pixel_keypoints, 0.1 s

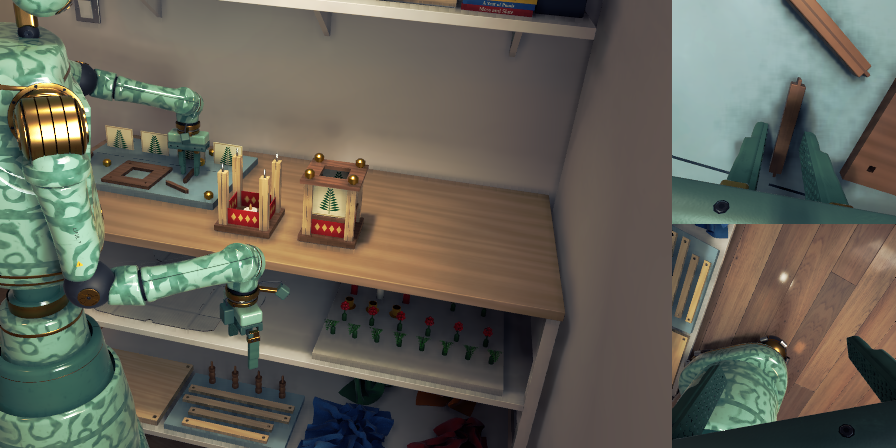R -200 262 1415, -6 88 47, 46 44 -77, 110. L -434 -159 1965, -6 88 47, -99 -11 8, 30. Base. Camera 1625, 6 -88 -47

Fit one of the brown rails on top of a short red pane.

R406611500 L353365501346421501362423501 B500500500
